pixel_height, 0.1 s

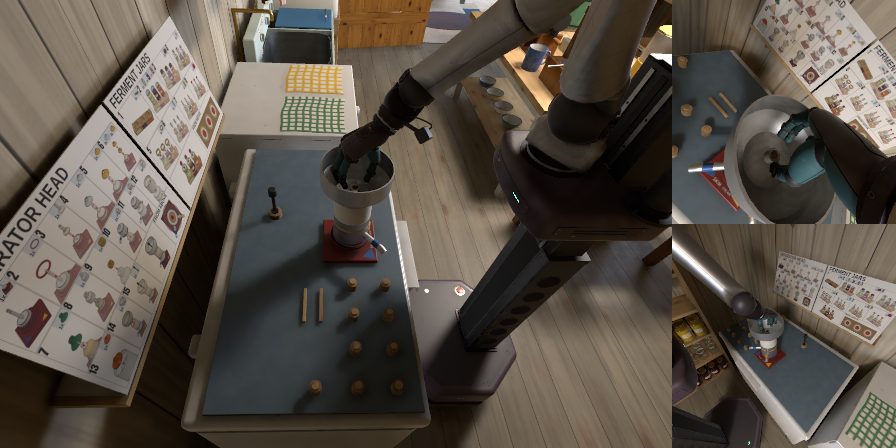R 67 543 591, -3 100 -1, -95 -3 -31, 41, tips 15 18 124, 24 74 125, 7 74 125, -10 41 62, -22 39 56. Base. Camera 801, 3 77 64, 100 -4 0

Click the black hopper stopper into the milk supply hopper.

R354162304500500500499t500501500i500501500m500500500r500500502l501500501 B500500500
